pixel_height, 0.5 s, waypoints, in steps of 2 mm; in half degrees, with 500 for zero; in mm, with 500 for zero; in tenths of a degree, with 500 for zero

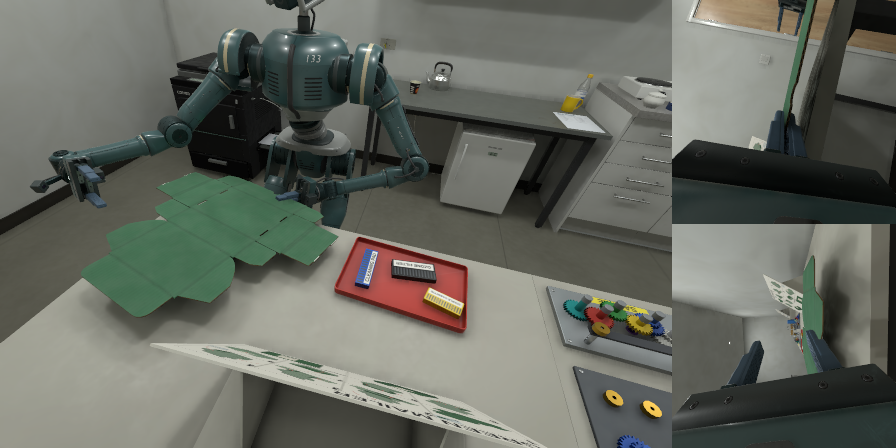R -563 449 636, 77 -3 -63, -9 98 -15, 60. L -141 552 783, -73 -20 -65, -12 98 -17, 3. Base. Camera 1387, 4 63 77, 100 -6 0

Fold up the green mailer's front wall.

R096190469 L280193428488503507497 B500500500
